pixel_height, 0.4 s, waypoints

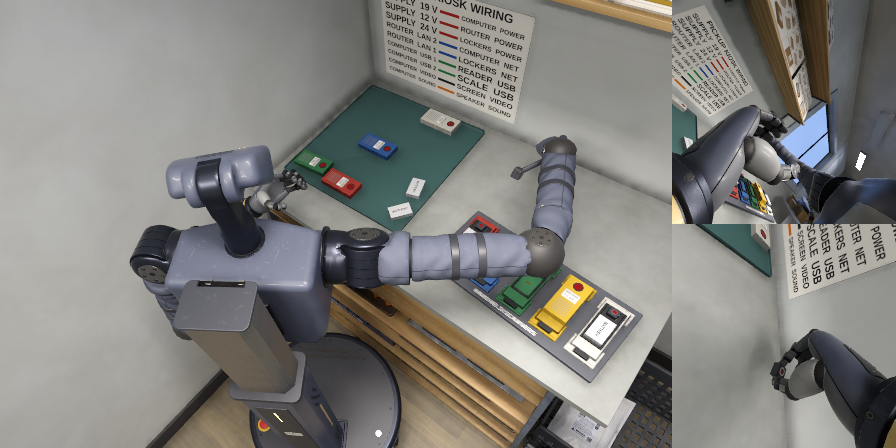R 443 1060 893, 42 91 6, -14 0 99, 8, tips 16 31 124, 16 62 126, 7 45 63, -10 43 56, -22 42 51. L -242 873 734, 71 -38 -60, -49 34 -80, 52, tips 15 -14 124, 21 -80 125, 4 -80 125, -12 -81 122, -27 -83 109. Base. Camera 1154, -12 80 58, 99 15 0

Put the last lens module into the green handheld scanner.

R549210095500463501492t501516495i503484495m500500500r500499500l501499500 L288192281t500501500i500500500m500500500r500500500l499499501 B500500500
